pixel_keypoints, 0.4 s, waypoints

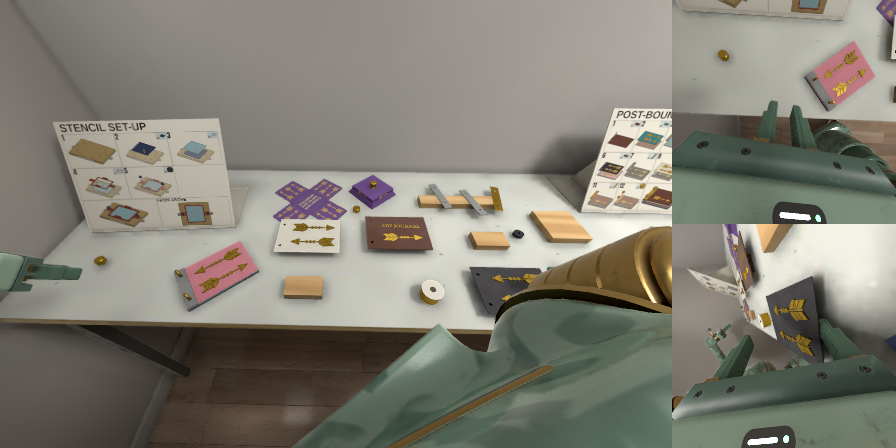R 480 130 534, -86 14 49, 46 61 64, 90. L -478 85 425, 8 26 96, 98 13 -12, 19. Base. Head -34 47. Camera 540, 0 -68 -73

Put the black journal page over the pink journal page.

R793584500715581550714591454 L131562499 B500500500
